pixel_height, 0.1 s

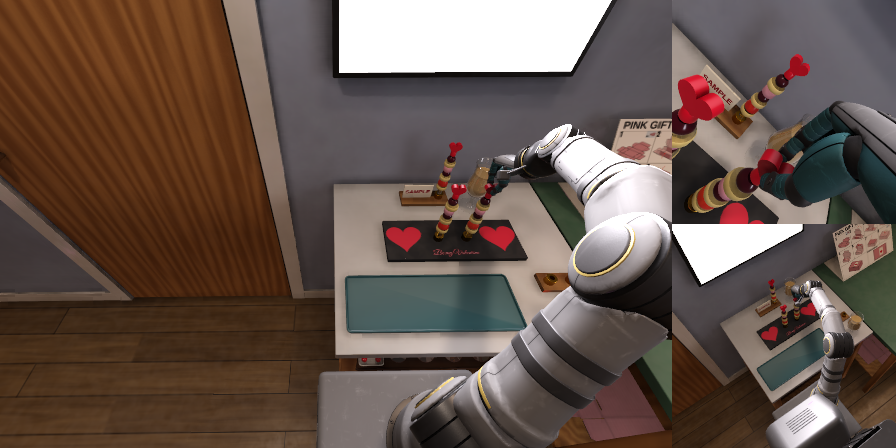R 370 490 529, 0 100 1, -1 -1 100, 2, tips 13 29 104, 13 49 105, 6 37 54. Base. Head -1 50. Camera 696, 0 76 65, 100 0 0

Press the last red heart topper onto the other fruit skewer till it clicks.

R491188205500500500502t500498500i500502500m500500500 B500500500
